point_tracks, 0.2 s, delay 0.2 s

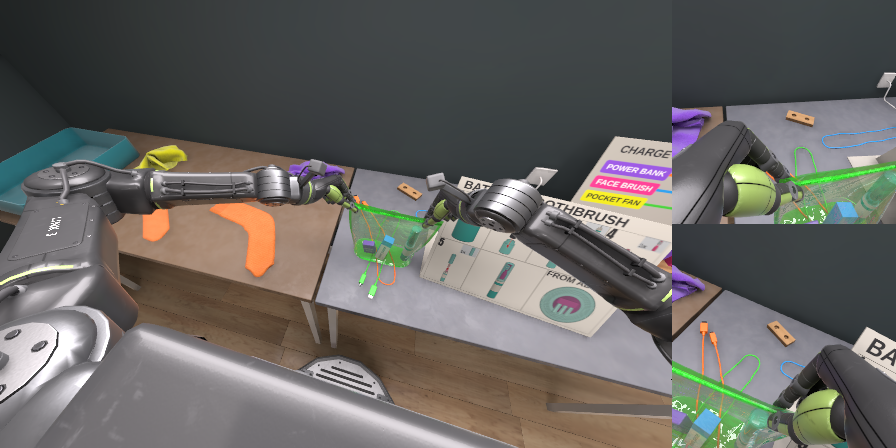R 226 -8 554, -25 53 81, 33 -74 58, 0, tips 15 38 126, 16 53 126, 7 44 75, -10 40 66, -21 39 60. L 45 -46 588, 69 57 45, -25 76 -59, 0, tips 20 -40 126, 16 -52 126, 6 -45 63, -10 -43 56, -22 -42 50. Base. Camera 617, 0 -62 -79
0: (460.6, 188.1, 0.456)
1: (426.0, 222.8, 0.548)
2: (426.7, 216.8, 0.560)
3: (0.015, 0.038, 0.126)
4: (0.016, 0.053, 0.126)
5: (0.007, 0.044, 0.075)
6: (-0.010, 0.040, 0.066)
7: (-0.021, 0.039, 0.060)
10: (319.3, 175.0, 0.534)
11: (351.3, 208.4, 0.582)
12: (352.8, 202.9, 0.594)
13: (0.020, -0.040, 0.126)
14: (0.016, -0.052, 0.126)
15: (0.006, -0.045, 0.063)
16: (-0.010, -0.043, 0.056)
17: (-0.022, -0.042, 0.050)
base: (0.000, 0.000, 0.000)

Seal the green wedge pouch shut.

0: (469.0, 189.8, 0.454)
1: (432.7, 225.3, 0.544)
2: (433.5, 217.5, 0.559)
3: (0.015, 0.033, 0.124)
4: (0.016, 0.062, 0.126)
5: (0.007, 0.044, 0.074)
10: (319.4, 175.0, 0.533)
11: (351.4, 208.3, 0.582)
12: (352.9, 202.9, 0.593)
13: (0.019, -0.077, 0.108)
14: (0.024, -0.019, 0.107)
16: (-0.011, -0.042, 0.056)
17: (-0.021, -0.042, 0.050)
